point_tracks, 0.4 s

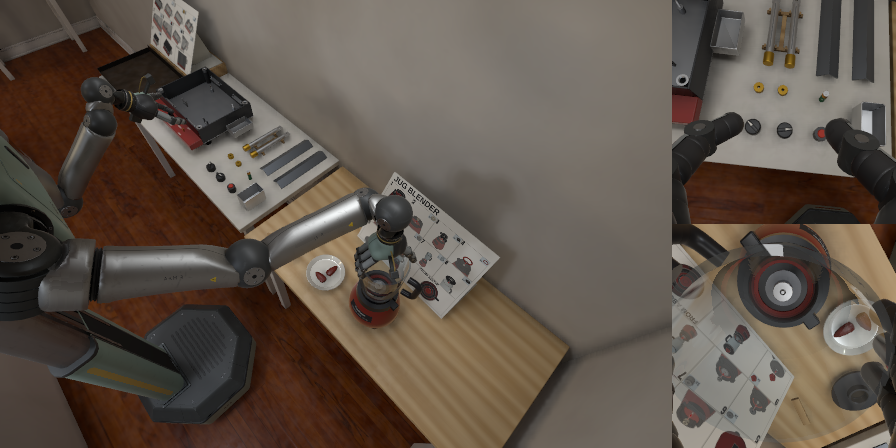R 125 106 903, 2 55 84, -99 14 -7, 126, tips 0 -83 141, 23 62 147, 0 67 147, -23 61 147. L -533 -358 1123, 46 -2 89, 72 59 -37, 53, tips 0 37 145, 23 -100 131, 0 -34 146, -23 -98 133. Base. Camera 1131, 0 -54 -84
0: (387.0, 240.0, 0.802)
1: (408.8, 258.6, 0.908)
2: (355.1, 266.9, 0.897)
3: (0.000, -0.083, 0.141)
4: (0.023, 0.062, 0.147)
5: (0.000, 0.067, 0.147)
6: (-0.023, 0.061, 0.147)
10: (138.5, 104.1, 1.017)
11: (180.1, 120.2, 1.110)
12: (168.0, 109.6, 1.137)
13: (0.000, 0.037, 0.145)
14: (0.023, -0.100, 0.131)
15: (0.000, -0.034, 0.146)
16: (-0.023, -0.098, 0.133)
base: (0.000, 0.000, 0.000)

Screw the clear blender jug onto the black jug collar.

0: (386.9, 240.4, 0.807)
1: (407.2, 261.1, 0.910)
2: (356.5, 265.3, 0.905)
3: (0.000, -0.055, 0.150)
4: (0.023, 0.040, 0.149)
5: (0.000, 0.056, 0.150)
6: (-0.023, 0.040, 0.149)
10: (139.1, 104.2, 1.018)
11: (180.6, 120.3, 1.111)
12: (168.4, 109.7, 1.138)
14: (0.023, -0.103, 0.129)
16: (-0.023, -0.102, 0.129)
